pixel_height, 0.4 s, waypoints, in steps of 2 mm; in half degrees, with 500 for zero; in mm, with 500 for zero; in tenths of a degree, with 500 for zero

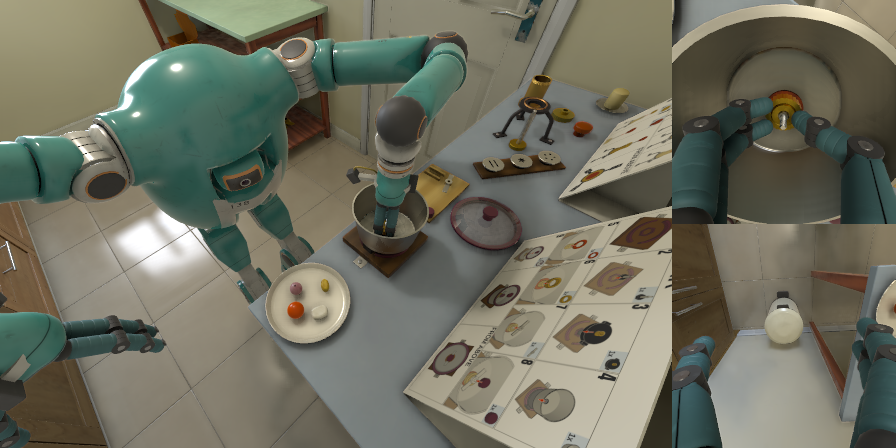R -301 369 67, 0 100 0, 72 0 69, 126, tips 0 -75 146, 12 74 147, -12 74 147. L 84 494 388, 0 100 -1, 30 1 95, 16, tips 0 16 143, 12 -18 146, -12 -18 146. Base. Camera 1422, -4 79 62, 100 5 0

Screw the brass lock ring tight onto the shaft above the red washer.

R088383526 L386221462500500500521t500513503i500491501m500490501 B500500500
